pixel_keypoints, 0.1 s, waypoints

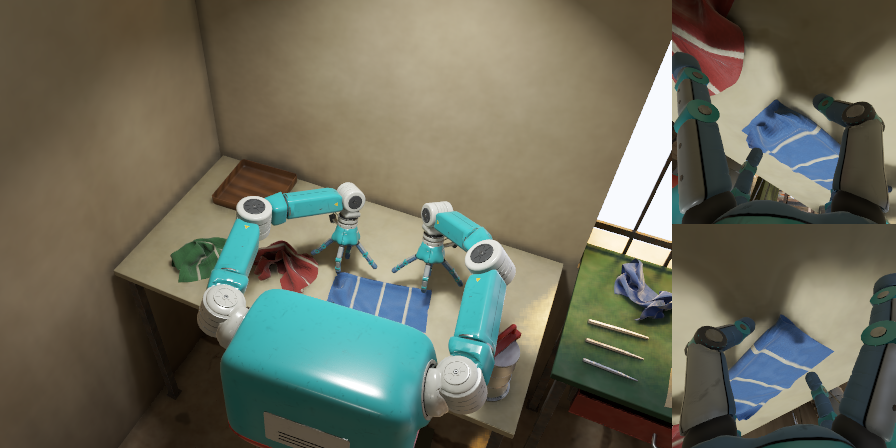R 261 164 1817, -8 89 44, -27 41 -87, 79, tips 0 -47 124, 96 0 108, 0 45 124, -96 0 109. L 21 115 1868, -9 89 44, 30 -40 87, 78, tips 0 47 123, 94 0 111, 0 -45 124, -97 0 108. Base. Camera 1460, 0 -71 -71

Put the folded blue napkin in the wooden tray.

R603526477602560489591597478t500485500i500500501m500517499r501500501 L516497481520533488504561487t500505500i503500497m500493500r501500501 B500500501
